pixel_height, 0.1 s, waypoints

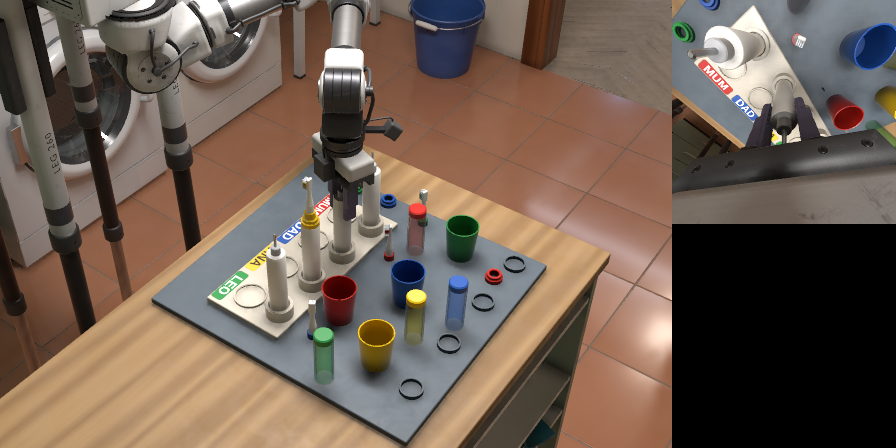R 5 1016 1204, 0 100 0, 54 0 -84, 29. Base. Camera 1151, 0 66 75, 100 1 0

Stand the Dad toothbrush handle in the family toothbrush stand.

R342206133500500500515 B501500500
